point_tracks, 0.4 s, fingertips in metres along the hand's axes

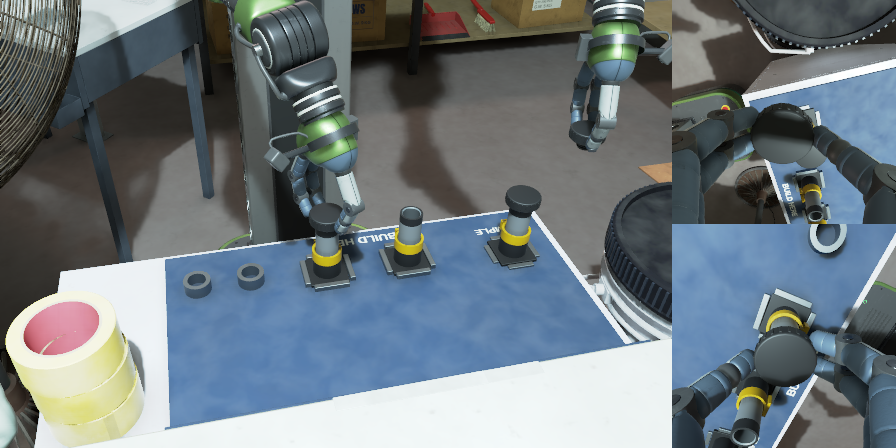R -12 -14 894, -1 78 63, -64 -49 60, 40, tips 0 -29 145, 12 28 146, -12 28 146. L 348 -130 909, 0 78 62, -11 62 -78, 40, tips 0 29 145, 12 -28 147, -12 -28 146. Base. Camera 663, 0 -78 -63
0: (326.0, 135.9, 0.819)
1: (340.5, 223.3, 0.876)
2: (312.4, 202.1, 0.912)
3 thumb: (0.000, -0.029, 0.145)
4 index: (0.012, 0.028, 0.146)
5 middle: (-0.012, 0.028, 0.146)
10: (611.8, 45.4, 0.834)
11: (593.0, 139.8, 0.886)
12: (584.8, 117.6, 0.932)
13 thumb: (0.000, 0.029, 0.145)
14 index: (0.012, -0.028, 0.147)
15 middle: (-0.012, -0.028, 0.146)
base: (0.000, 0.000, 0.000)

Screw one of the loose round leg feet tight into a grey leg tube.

0: (325.9, 135.7, 0.818)
1: (344.2, 225.9, 0.871)
2: (309.4, 200.0, 0.915)
3 thumb: (0.000, -0.036, 0.145)
4 index: (0.012, 0.036, 0.147)
5 middle: (-0.012, 0.036, 0.147)
10: (611.8, 45.3, 0.834)
11: (592.0, 136.9, 0.892)
12: (585.8, 120.1, 0.927)
13 thumb: (0.000, 0.018, 0.142)
14 index: (0.012, -0.019, 0.145)
15 middle: (-0.012, -0.019, 0.144)
